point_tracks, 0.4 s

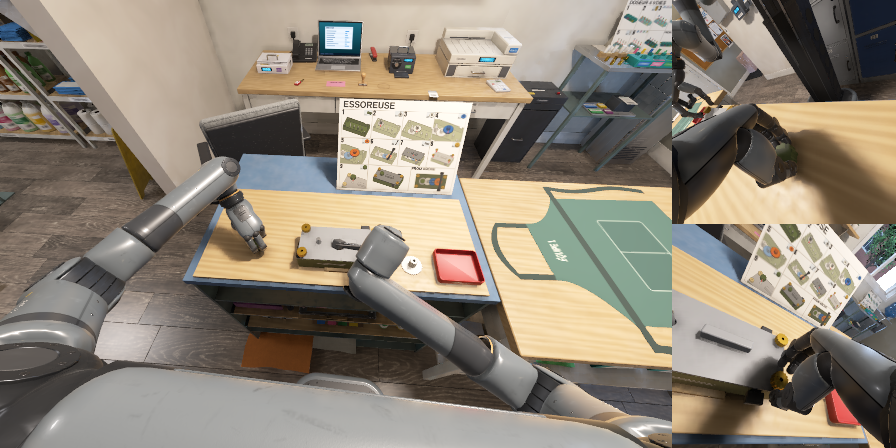R 109 80 640, 0 60 80, 39 -74 55, 35, tips 17 21 124, 26 72 124, 6 73 125, -13 41 67. L -249 60 724, 1 60 80, -70 -57 43, 23, tips 17 -28 123, 25 -66 124, 6 -68 124, -14 -43 56. Base. Head 6 53. Camera 643, 0 -60 -80
0: (383.2, 226.5, 0.544)
1: (373.0, 261.6, 0.625)
2: (379.2, 245.0, 0.655)
3: (0.017, 0.021, 0.124)
4: (0.026, 0.072, 0.124)
5: (0.006, 0.073, 0.125)
6: (-0.013, 0.041, 0.067)
10: (239.2, 218.1, 0.628)
11: (248.2, 238.5, 0.733)
12: (256.1, 247.2, 0.714)
13: (0.017, -0.028, 0.123)
14: (0.025, -0.066, 0.124)
15: (0.006, -0.068, 0.124)
16: (-0.014, -0.043, 0.056)
base: (0.000, 0.000, 0.000)
head: (0.105, 0.927)

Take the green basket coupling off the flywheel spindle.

0: (383.1, 226.3, 0.544)
1: (373.0, 261.5, 0.625)
2: (379.0, 244.9, 0.655)
3: (0.016, 0.022, 0.124)
4: (0.025, 0.072, 0.124)
5: (0.006, 0.073, 0.124)
10: (239.4, 217.8, 0.629)
11: (248.1, 238.0, 0.734)
12: (256.4, 247.1, 0.715)
13: (0.017, -0.026, 0.123)
14: (0.025, -0.068, 0.125)
15: (0.006, -0.070, 0.124)
